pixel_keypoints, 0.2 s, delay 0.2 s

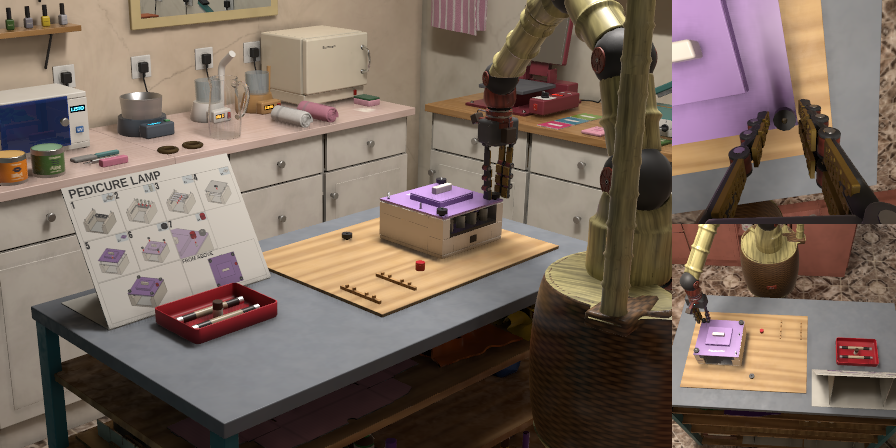R 390 -84 2496, 0 95 32, 82 -18 54, 35. Base. Camera 844, 0 -95 -31

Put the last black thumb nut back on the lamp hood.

R651344493641420492656413494
